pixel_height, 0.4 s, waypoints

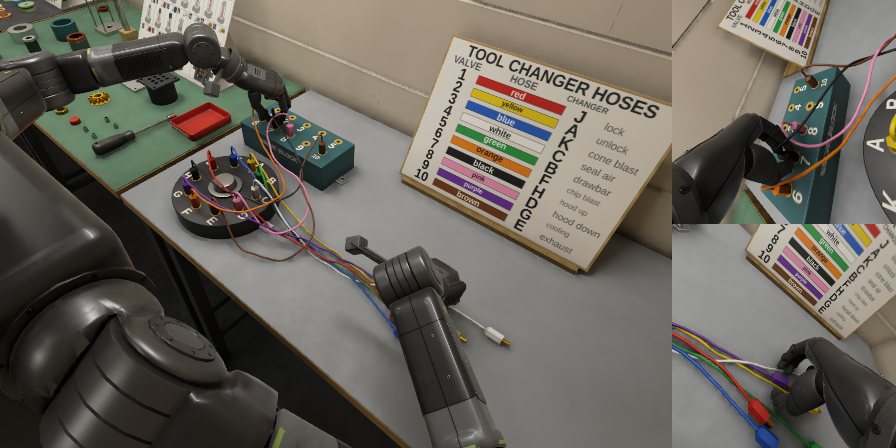R 153 631 401, 1 100 0, 66 -1 75, 31, tips 15 26 124, 24 73 125, 6 70 124, -10 40 65, -21 39 59. L -143 550 857, 8 98 20, -99 10 -6, 6, tips 14 -36 124, 24 -59 125, 6 -55 125, -10 -43 56, -22 -42 51. Base. Camera 645, 0 73 68, 100 0 0

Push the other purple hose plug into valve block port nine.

R420304011500500501488t500506501i500491501m500496502r500500500l500500501 L273117093501500501494t501486495i498510496m501506497r500500500l501501501 B499500500
